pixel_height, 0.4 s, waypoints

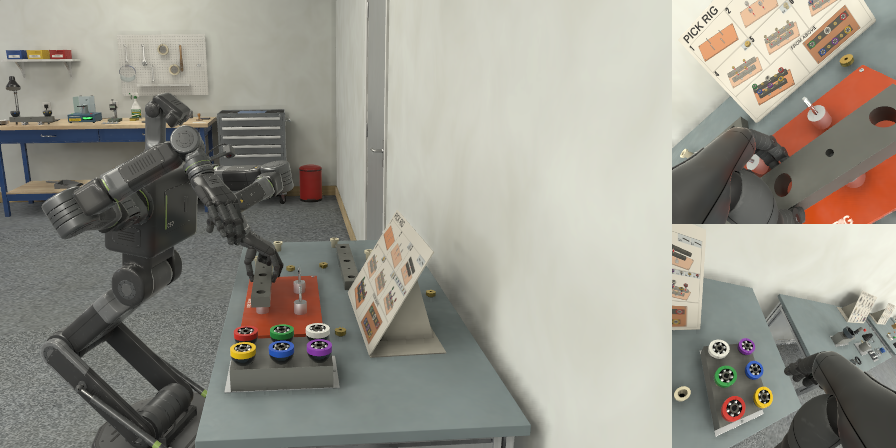R -257 385 1346, 0 100 1, 72 0 -70, 96, tips 15 -12 123, 21 106 124, 4 106 125, -13 107 122, -28 104 102. L -216 614 1678, 0 100 1, -100 0 -7, 44, tips 15 -18 124, 24 -77 126, 7 -77 125, -10 -43 56, -22 -42 51. Base. Camera 706, 0 26 97, 100 1 0

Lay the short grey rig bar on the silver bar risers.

R224232322500500500500 L262279084499500500485t502468491i498517497m499516495r501501501l501501501 B500500500
